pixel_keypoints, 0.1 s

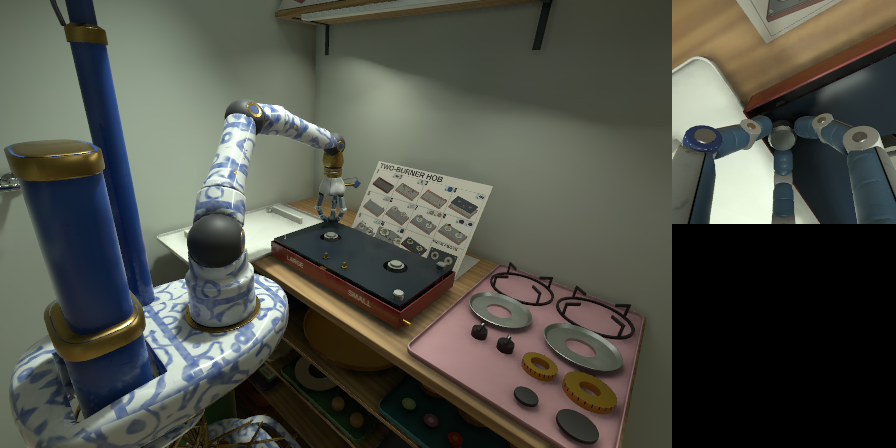R -15 -23 1189, -3 92 38, -19 37 -91, 25, tips 0 -21 146, 17 10 145, -18 10 146. Base. Camera 527, 4 -92 -38

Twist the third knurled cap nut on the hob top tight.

R496439500496484504493493496t500497500i502501500m498501500 B500500500
